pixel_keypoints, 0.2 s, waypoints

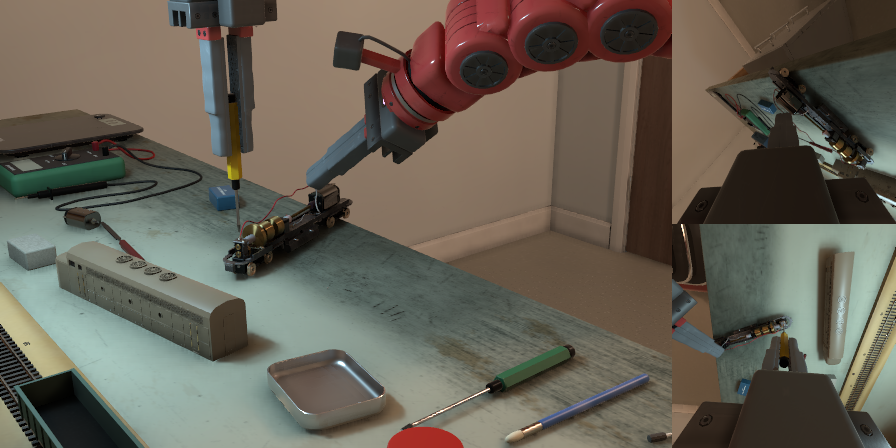R -89 -73 730, 3 95 32, -80 21 -55, 10. L -17 -50 865, -60 45 66, 3 84 -55, 0. Camera 1140, -3 -95 -32

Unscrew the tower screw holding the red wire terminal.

R386162500406372497386378504 L558335501484444499482416502
